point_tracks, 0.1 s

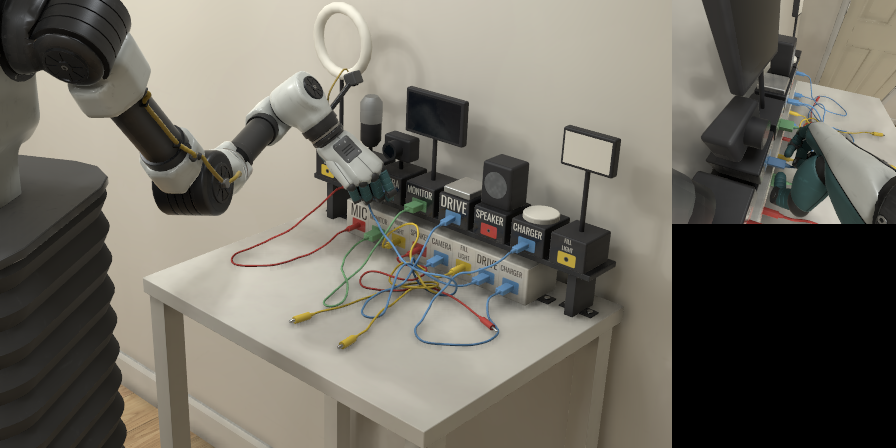R 70 -48 1848, 28 66 70, 64 42 -65, 12, tips 18 27 108, 17 66 107, 6 43 74, -10 40 63, -22 40 56. Base. Camera 809, 1 -91 -41
0: (357.0, 146.6, 1.764)
1: (369.2, 191.8, 1.859)
2: (381.5, 199.3, 1.838)
3: (0.018, 0.027, 0.108)
4: (0.017, 0.066, 0.107)
5: (0.006, 0.043, 0.074)
6: (-0.010, 0.040, 0.063)
7: (-0.022, 0.040, 0.056)
base: (0.000, 0.000, 0.000)

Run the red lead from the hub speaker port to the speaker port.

0: (344.7, 146.3, 1.746)
1: (358.9, 193.5, 1.837)
2: (371.3, 199.4, 1.818)
3: (0.018, 0.029, 0.107)
4: (0.017, 0.066, 0.108)
5: (0.006, 0.043, 0.075)
6: (-0.010, 0.040, 0.065)
7: (-0.022, 0.040, 0.057)
